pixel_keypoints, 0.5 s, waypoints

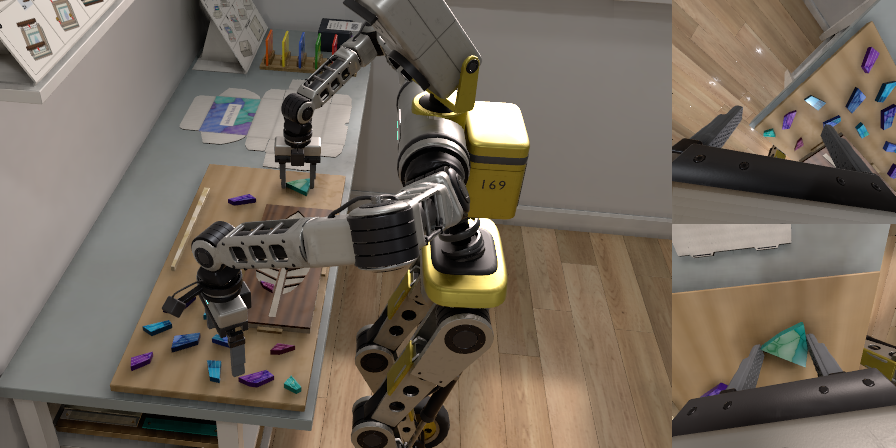R -96 -103 1894, -3 80 60, 100 1 4, 60. L -185 201 1263, -3 80 60, -45 -54 71, 110. Base. Camera 1097, 3 -80 -60

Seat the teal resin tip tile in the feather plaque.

R460366474445430473475428477 B500500500
